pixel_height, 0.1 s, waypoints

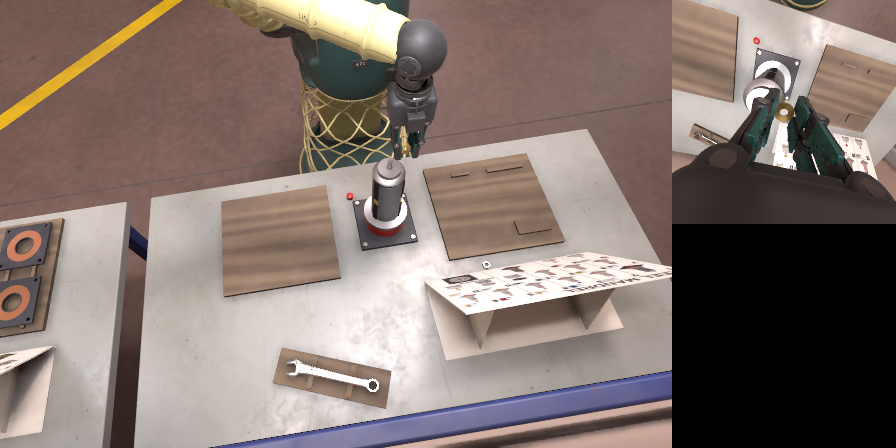R 101 681 524, 0 100 -1, 99 0 11, 22. Base. Camera 993, -5 89 45, 100 6 0

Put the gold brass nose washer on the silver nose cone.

R393150311500496501496 B500500500
